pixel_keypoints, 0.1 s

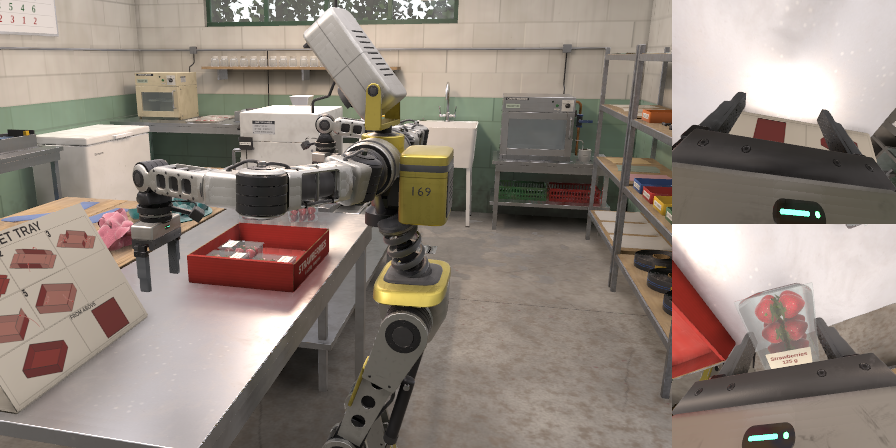R -34 -123 2062, 0 96 27, 40 -25 88, 81. L -359 107 1270, 0 97 26, -26 25 -93, 101. Base. Camera 586, 0 -97 -26

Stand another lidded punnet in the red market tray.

R482395471476454471487446469 L321492500 B500500500
